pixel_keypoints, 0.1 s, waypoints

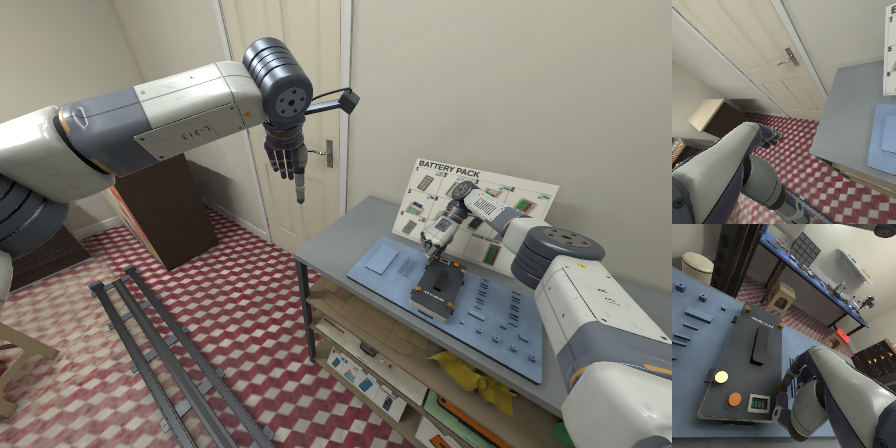R 312 113 721, -4 83 56, -83 28 -48, 3, tips 17 33 107, 18 57 108, 6 45 63, -10 43 56, -22 41 51. L -83 -85 488, 0 81 58, 23 57 -79, 96, tips 15 12 123, 21 -106 124, 4 -106 125, -13 -107 122, -28 -104 102. Base. Camera 556, 0 -81 -58

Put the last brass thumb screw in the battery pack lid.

R607507499596550498594553504t500505498i501494496m500499501r500500500l501499501 L455353500 B500500500
